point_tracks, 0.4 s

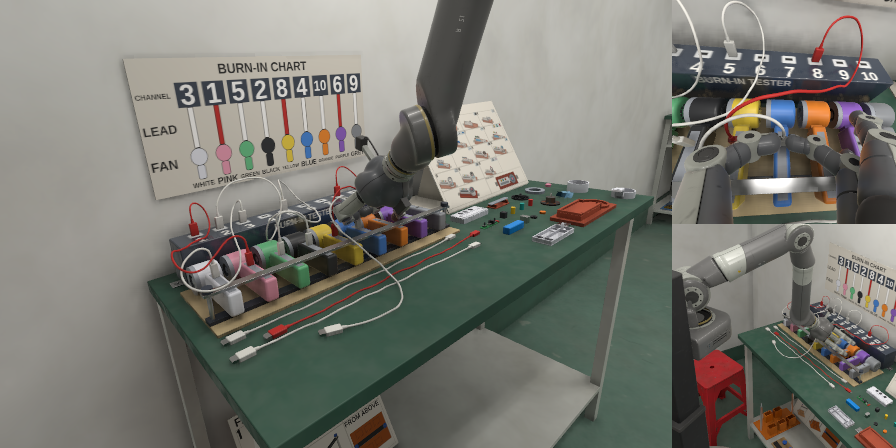R 48 -19 830, -34 45 83, 82 -29 49, 5, tips 0 -16 158, 30 94 177, 0 12 161, -30 93 177. Base. Camera 341, -7 -94 -33
0: (381.9, 184.6, 0.730)
1: (352.7, 216.0, 0.824)
2: (361.8, 212.7, 0.836)
3: (0.000, -0.016, 0.158)
4: (0.030, 0.094, 0.177)
5: (0.000, 0.012, 0.161)
6: (-0.030, 0.093, 0.177)
base: (0.000, 0.000, 0.000)

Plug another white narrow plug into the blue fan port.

0: (382.0, 184.7, 0.731)
1: (352.3, 216.2, 0.823)
2: (362.2, 212.6, 0.836)
3: (0.000, -0.018, 0.158)
5: (0.000, 0.014, 0.161)
